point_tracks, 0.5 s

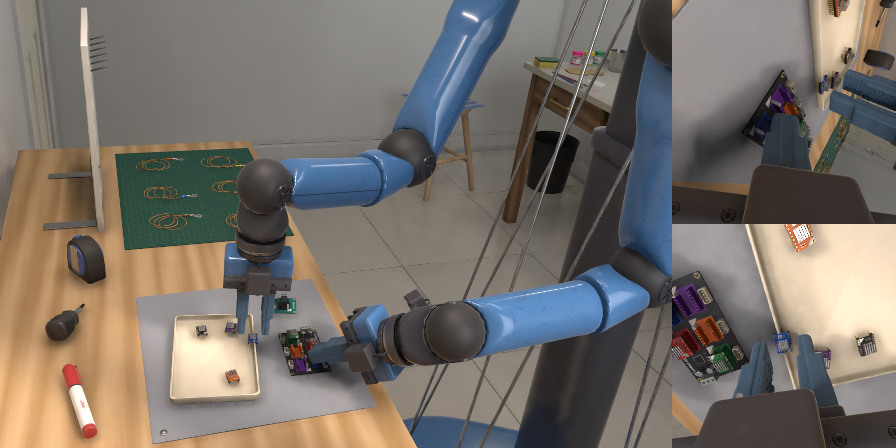R -122 146 1031, -12 88 46, -99 -6 -15, 24. L -23 186 1007, -78 23 59, -39 -90 -17, 0. Camera 1461, 8 -88 -46
0: (258.3, 251.9, 0.976)
1: (267.4, 322.2, 1.034)
2: (237.6, 321.1, 1.028)
10: (387.3, 341.0, 0.937)
11: (316.7, 345.4, 1.006)
12: (322.2, 357.5, 1.009)

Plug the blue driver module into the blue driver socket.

0: (257.4, 262.9, 0.986)
1: (267.2, 331.9, 1.044)
2: (237.7, 331.1, 1.038)
10: (386.7, 343.3, 0.939)
11: (316.9, 348.6, 1.009)
12: (322.6, 360.6, 1.012)
